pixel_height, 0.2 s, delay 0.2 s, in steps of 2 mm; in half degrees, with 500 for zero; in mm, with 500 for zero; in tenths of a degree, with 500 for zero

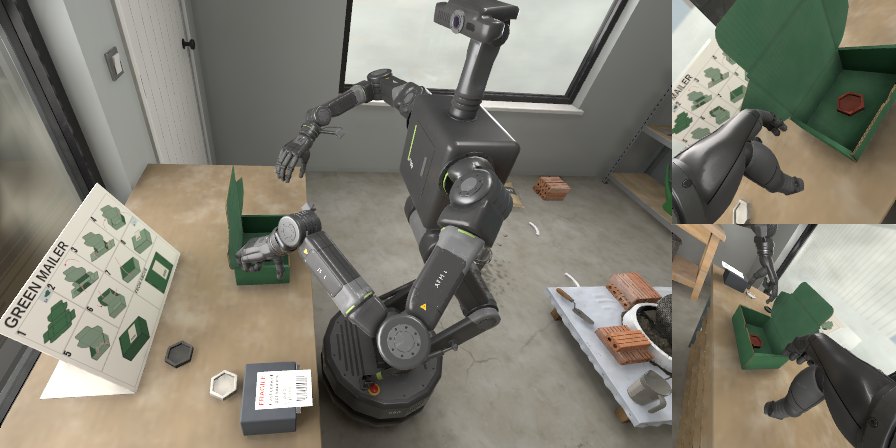R -83 668 992, -17 94 -30, -45 -34 -82, 79, tips 15 0 124, 21 94 125, 4 94 125, -13 93 122, -28 94 107. L -128 698 603, 0 100 0, 95 0 -32, 79, tips 15 0 124, 24 -93 125, 7 -93 125, -10 -40 66, -22 -39 60. Base. Camera 1624, 6 66 75, 100 -9 0

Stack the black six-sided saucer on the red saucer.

R293175478500500500501t501500500m500501500r500501500l500501500 L231292456500483500500t500500500i500500500m500500500r500500500l500500500 B500500500
